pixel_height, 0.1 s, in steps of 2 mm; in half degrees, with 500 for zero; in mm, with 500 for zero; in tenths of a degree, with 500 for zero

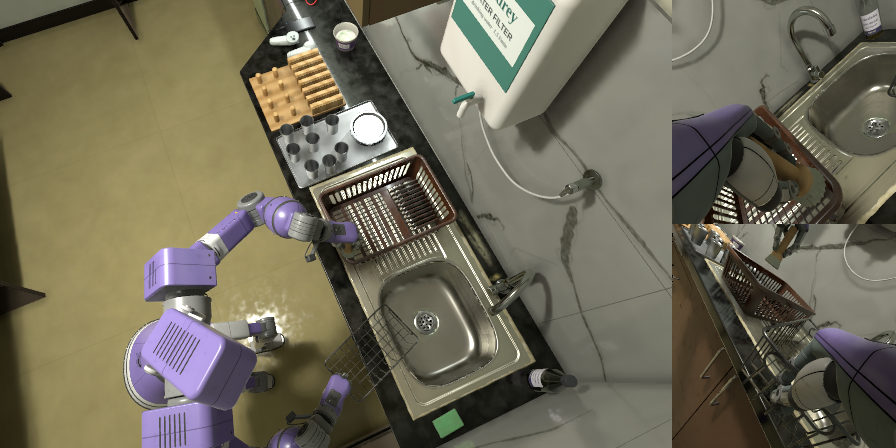R -18 1321 -13, 19 96 21, 43 -28 86, 0, tips 20 49 124, 24 56 127, 5 42 121, -10 44 55. L 10 1206 383, 9 100 1, -98 9 -17, 13, tips 15 -32 124, 24 -62 125, 6 -59 124, -11 -43 55. Base. Camera 2293, -2 94 35, 100 2 0

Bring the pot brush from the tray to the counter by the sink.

R339380486500500499500t500530484i495472487m500495497r500499501 L347244543500500500487t503480493i497515494m500506497r500500500 B457508478
